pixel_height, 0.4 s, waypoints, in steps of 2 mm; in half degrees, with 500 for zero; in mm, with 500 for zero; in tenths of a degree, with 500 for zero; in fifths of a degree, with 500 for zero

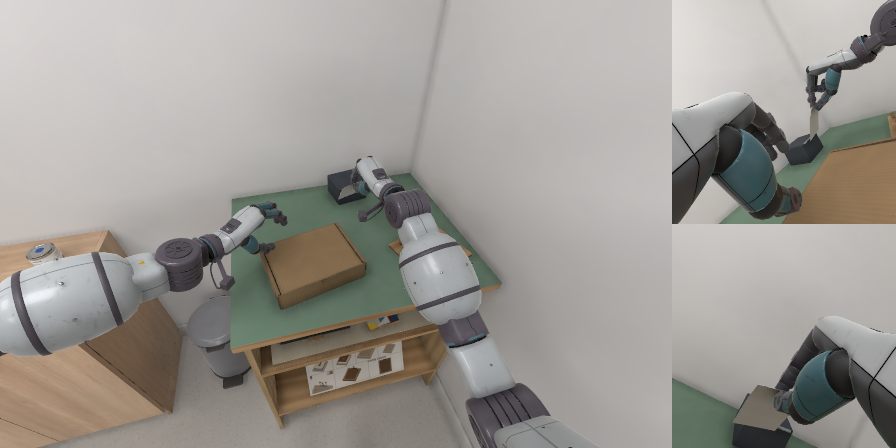R 61 497 742, -28 71 65, -18 -70 69, 0, tips 21 48 153, 25 64 154, 8 56 79. L -164 539 563, 41 74 53, -35 66 -66, 50, tips 21 -22 153, 30 -93 155, 6 -93 155. Base. Head -3 42. Camera 1547, 0 67 74, 100 0 0

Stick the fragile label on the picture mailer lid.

R340200525497505506500t501507498i501491497m500500500 L274232504500500500499t500499500i500500501m500500500 B500500500
